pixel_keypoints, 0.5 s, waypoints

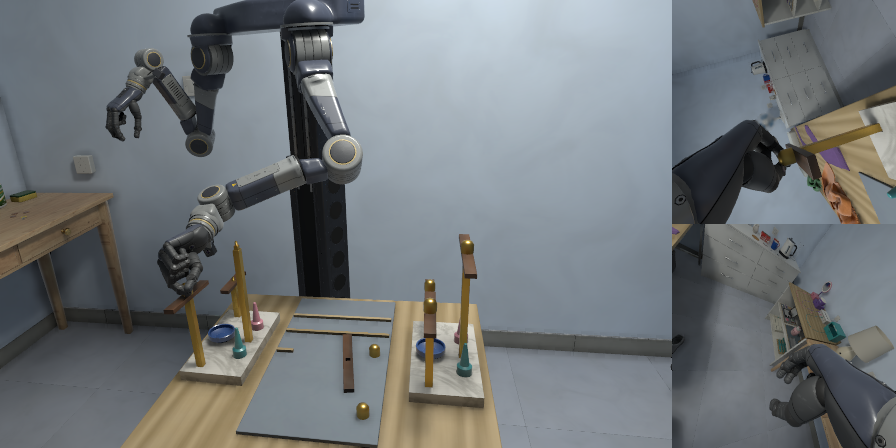R -621 -266 1441, 5 94 35, -68 29 -68, 30, tips 15 24 125, 24 70 126, 7 69 125, -10 40 66, -21 39 59. L -278 125 910, 44 66 -61, 88 -20 42, 0, tips 8 -49 119, 17 -50 122, 7 -45 63, -10 -43 56, -22 -41 51. Base. Camera 605, -5 -94 -34

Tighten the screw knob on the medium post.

R285305500300364498287368502i500500500m500500500r500500500l499500500 L338532504360594506347599503t503516503i498486502m500499503r500501501l501502502 B500500500
